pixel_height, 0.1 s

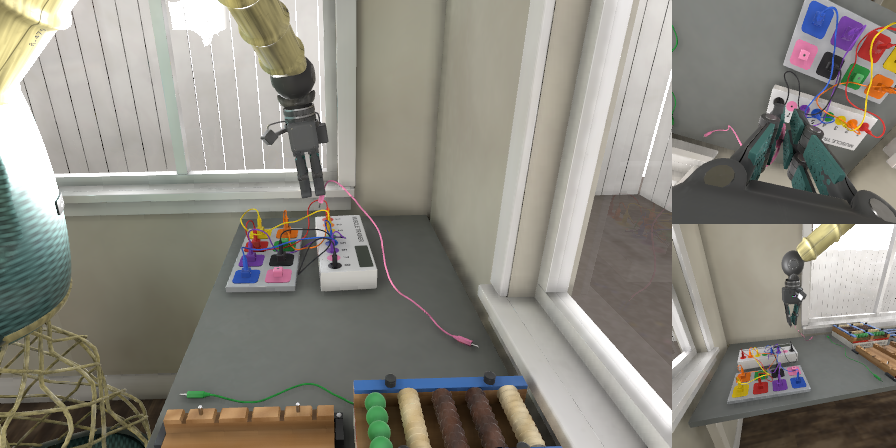R -56 329 927, 13 99 0, -7 1 100, 10. Camera 574, -1 41 91, 100 2 0

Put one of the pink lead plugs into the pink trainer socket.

R320200204502500478490
